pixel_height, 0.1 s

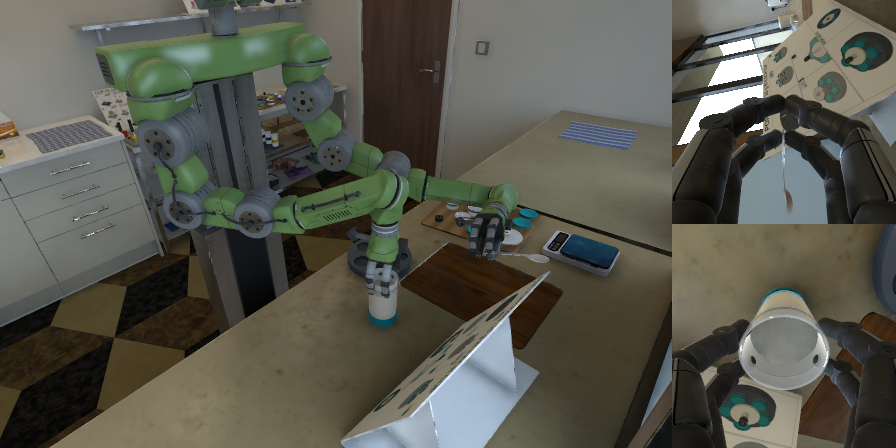R 87 637 730, 0 100 1, 37 -1 93, 55, tips 19 -35 147, 18 36 146, -18 36 146, -18 -36 147. L 314 559 735, -47 4 -88, 21 97 -7, 0, tips 18 7 146, 18 -6 146, -18 -7 146, -18 7 146. Base. Camera 759, -2 54 84, 100 5 0

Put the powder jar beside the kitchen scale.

R383278129500500500485t500520495i500468491m500469491r500530491 L480250201t500499499i500503499m500505498r500496498 B500500500
